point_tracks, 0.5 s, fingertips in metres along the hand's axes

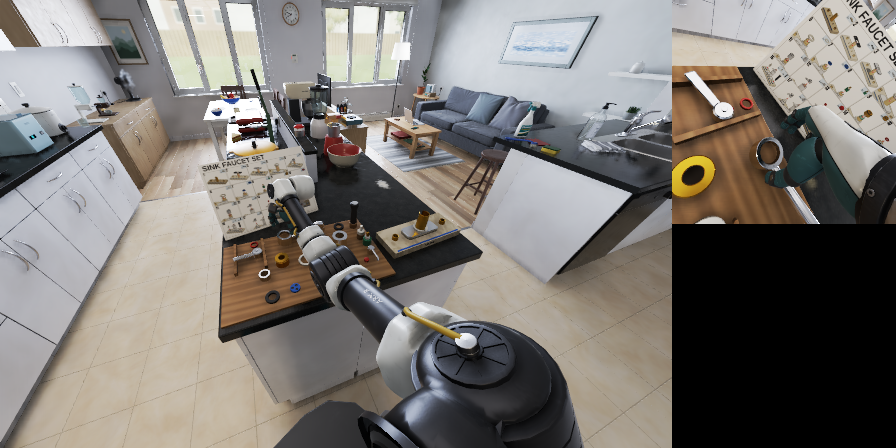R -200 11 845, 0 78 63, -81 -37 46, 74, tips 15 2 125, 24 91 126, 6 91 125, -10 40 66, -22 39 60. Base. Head -42 38. Camera 624, 0 -78 -63
0: (276.7, 199.1, 0.770)
1: (290.8, 230.8, 0.824)
2: (273.5, 221.5, 0.867)
3 thumb: (0.015, 0.002, 0.125)
4 index: (0.024, 0.091, 0.126)
5 middle: (0.006, 0.091, 0.125)
6 ring: (-0.010, 0.040, 0.066)
7 little: (-0.022, 0.039, 0.060)
base: (0.000, 0.000, 0.000)
head: (-0.733, 0.671)

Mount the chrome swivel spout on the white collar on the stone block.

0: (277.4, 202.6, 0.779)
1: (291.3, 233.7, 0.833)
2: (274.3, 224.1, 0.877)
4 index: (0.023, 0.091, 0.126)
7 little: (-0.021, 0.039, 0.060)
